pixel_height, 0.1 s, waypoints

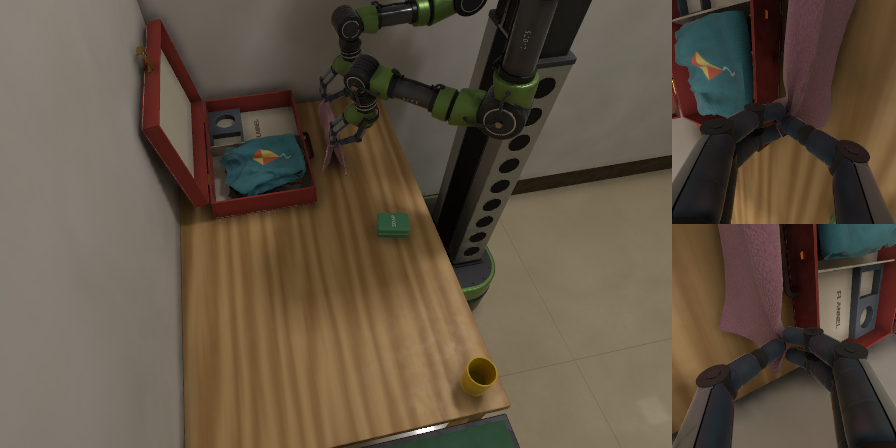R -16 920 1170, -50 86 -15, -85 -51 -13, 0, tips 0 -8 142, 12 7 144, -12 8 144. L 14 920 972, -52 85 0, 85 52 13, 0, tips 0 5 141, 12 -8 145, -12 -7 144. Base. Camera 1050, 1 80 60, 100 -1 0

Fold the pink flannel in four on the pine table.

R325094137500500504500t500523485i500481490m500482491 L334139137499500503500t500479487i500519490m500519490 B500500500
